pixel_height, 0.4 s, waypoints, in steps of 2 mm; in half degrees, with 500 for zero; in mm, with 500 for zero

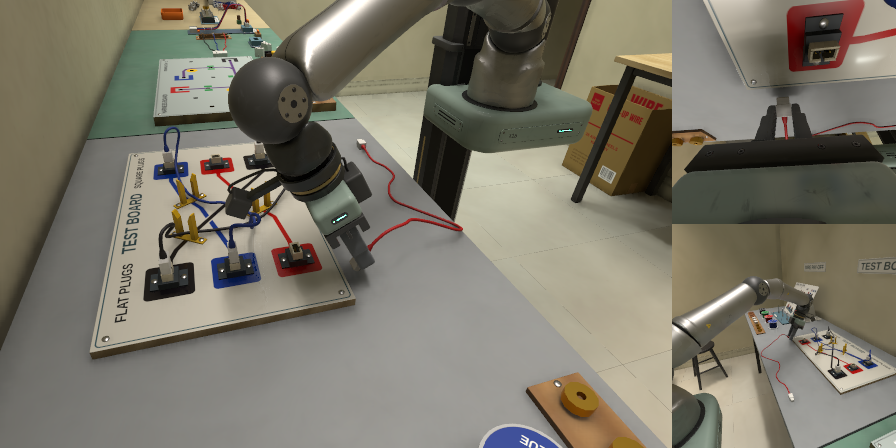R 42 328 413, 44 89 14, -30 0 95, 22. Camera 1172, 2 57 82, 100 -4 0

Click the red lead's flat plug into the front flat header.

R350258416493500520498
